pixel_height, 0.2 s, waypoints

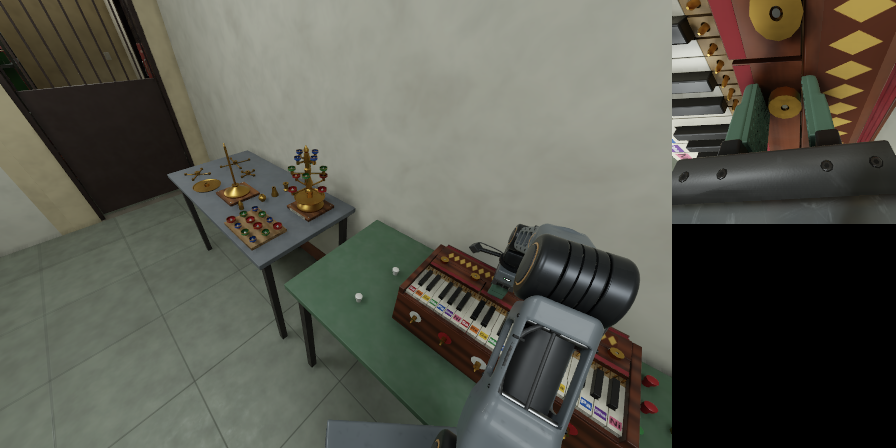R 478 601 456, 0 100 0, 62 0 78, 32. Base. Camera 792, 0 62 79, 100 0 0

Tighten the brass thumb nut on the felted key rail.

R497287191500466500488 B500500500
